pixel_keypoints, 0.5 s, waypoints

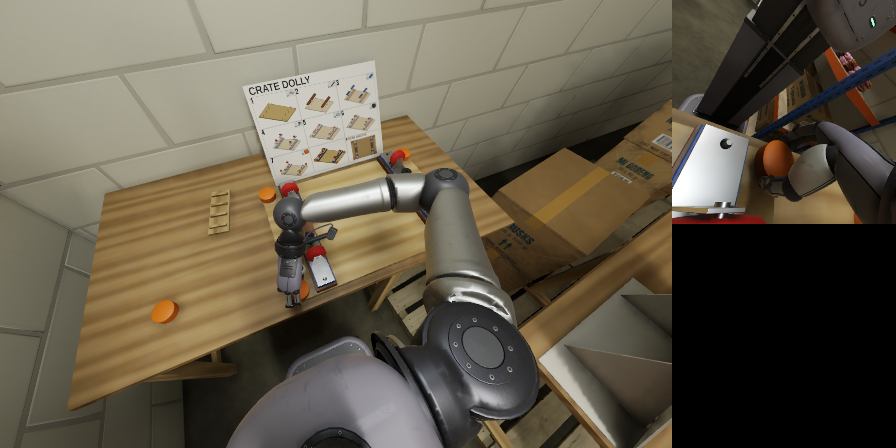R -91 157 550, 0 54 84, -13 83 -54, 42, tips 13 14 104, 20 68 105, 5 68 105, -8 36 47. Base. Head -23 57. Camera 593, 0 -54 -84

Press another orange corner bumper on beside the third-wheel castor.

R455571521465584510460611525t503535488i498482497m500481494r500500500 B500500500
